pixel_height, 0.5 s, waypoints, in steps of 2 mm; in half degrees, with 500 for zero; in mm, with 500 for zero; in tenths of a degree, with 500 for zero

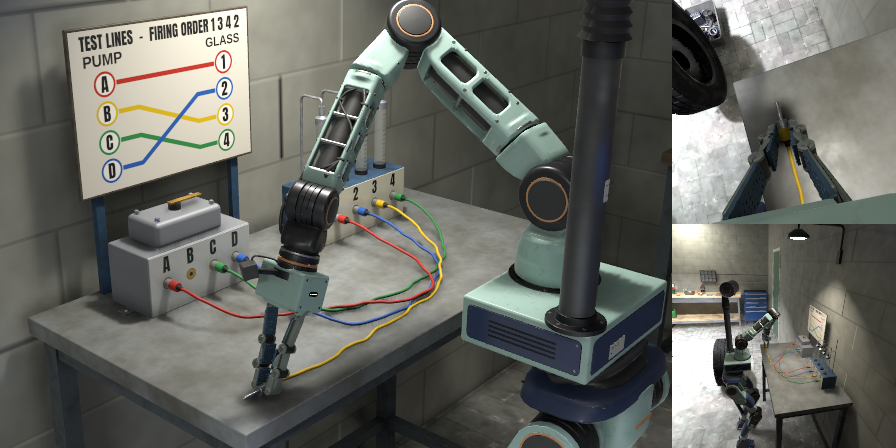R -105 743 1289, -25 94 -25, -72 0 70, 17. Base. Camera 1627, 0 35 94, 100 0 0

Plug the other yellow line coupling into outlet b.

R264359457500509500483
